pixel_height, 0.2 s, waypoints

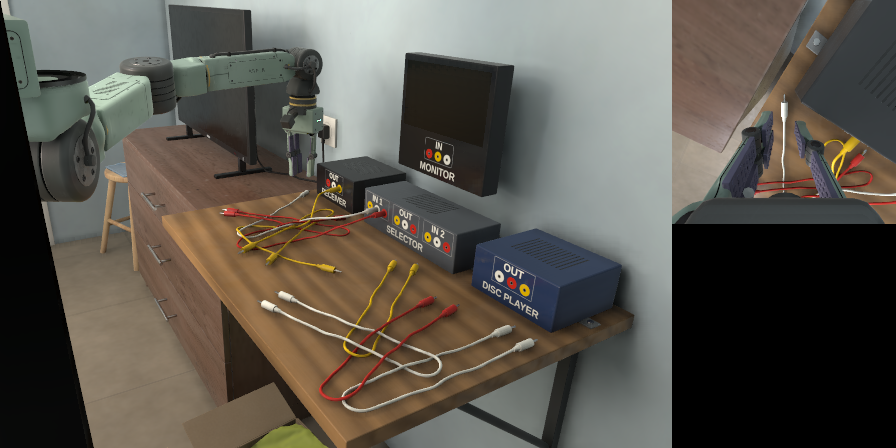R -73 382 1281, 0 100 0, 90 0 -44, 28. Base. Camera 458, 1 38 92, 100 -2 0

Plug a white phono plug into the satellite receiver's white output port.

R301182038500500500500 B500500500
